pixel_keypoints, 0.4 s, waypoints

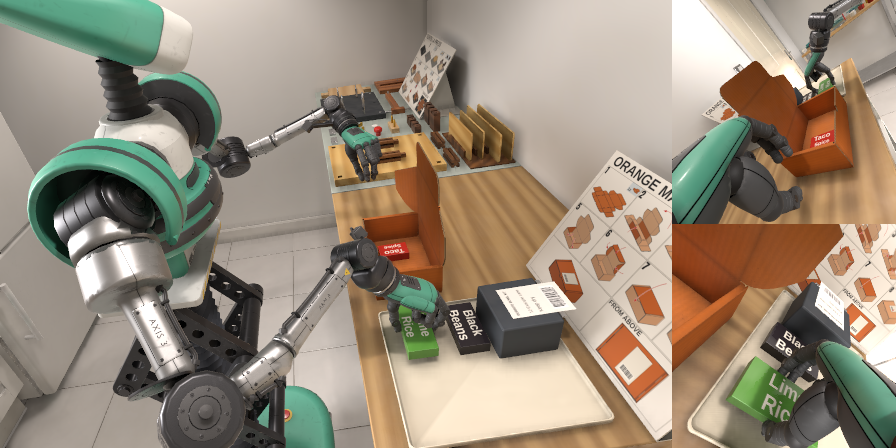R 155 191 839, 12 83 54, 99 -15 1, 51, tips 15 11 124, 23 77 126, 6 77 126, -10 41 58, -22 41 52. L 79 -127 1154, 29 94 17, -36 -6 93, 36, tips 15 -21 124, 24 -73 125, 6 -73 125, -10 -40 66, -21 -39 59. Base. Camera 1549, -12 -83 -54

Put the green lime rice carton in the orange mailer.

R571510491560593484589588484t501513499i499494499m500494499r500501499l500501499 L516361500523428503534426497t500500500i500500500m500500500r500500500l500500500 B500500500
